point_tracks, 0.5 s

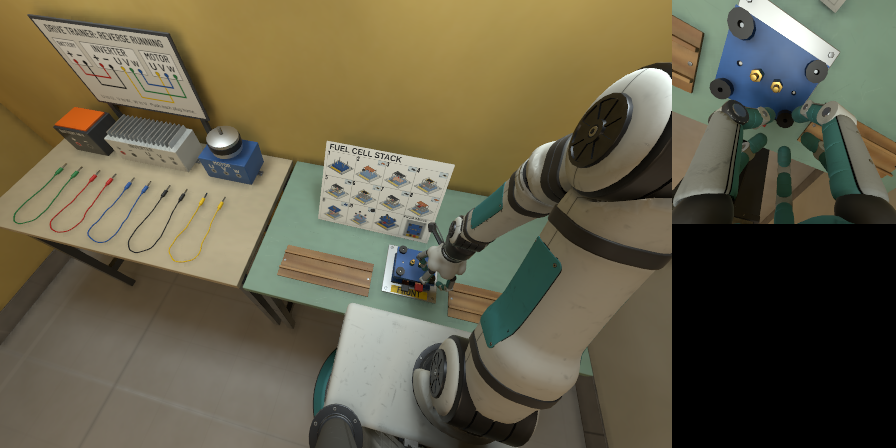R 296 150 824, 0 51 86, 78 54 -32, 45, tips 0 -31 147, 29 -10 146, 18 24 147, -18 25 147, -29 -9 147. Base. Camera 909, 0 -51 -86
0: (447.6, 256.5, 0.720)
1: (424.0, 266.4, 0.834)
2: (443.3, 279.3, 0.813)
3: (0.000, -0.031, 0.147)
4: (0.029, -0.010, 0.146)
5: (0.018, 0.024, 0.147)
6: (-0.018, 0.025, 0.147)
7: (-0.029, -0.009, 0.147)
base: (0.000, 0.000, 0.000)

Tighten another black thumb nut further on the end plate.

0: (439.9, 254.4, 0.723)
1: (417.4, 274.5, 0.820)
2: (436.2, 267.2, 0.832)
3: (0.000, -0.031, 0.146)
4: (0.029, -0.010, 0.147)
5: (0.018, 0.024, 0.146)
